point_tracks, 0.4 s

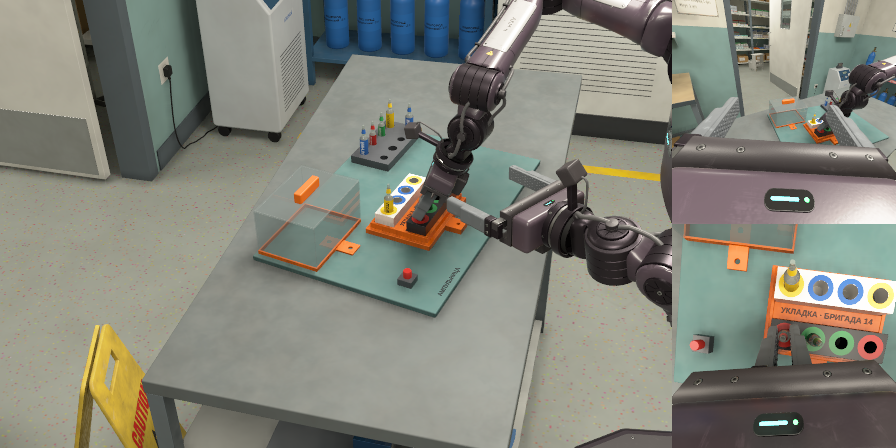R 159 -27 1744, -36 68 64, 28 -57 77, 14. L 205 -46 1258, -62 -37 69, 78 -38 50, 110. Base. Camera 1087, -5 -81 -59
0: (447.6, 162.9, 1.668)
1: (417.7, 214.0, 1.731)
2: (421.5, 203.9, 1.757)
10: (555.8, 222.4, 1.176)
11: (518.8, 172.6, 1.291)
12: (452.0, 207.1, 1.225)
base: (0.000, 0.000, 0.000)

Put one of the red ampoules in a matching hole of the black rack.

0: (447.7, 163.9, 1.669)
1: (417.2, 217.3, 1.727)
2: (422.8, 202.9, 1.765)
10: (555.8, 222.3, 1.175)
11: (518.7, 172.6, 1.290)
12: (452.0, 207.1, 1.225)
